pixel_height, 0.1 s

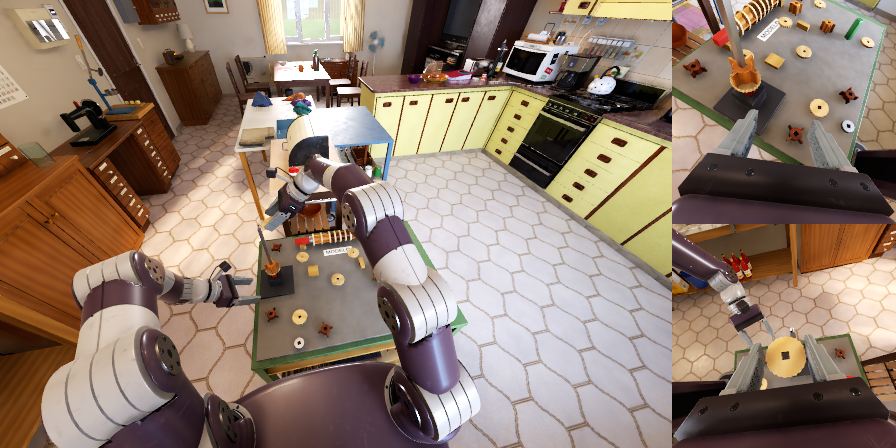R -203 482 504, -70 70 -15, -20 0 98, 57. L -290 712 388, 61 69 39, 53 0 -84, 71. Base. Camera 875, 0 71 71, 100 0 0

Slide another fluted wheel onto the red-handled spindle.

R269218395500499500493 L250294161499511500500 B500500500
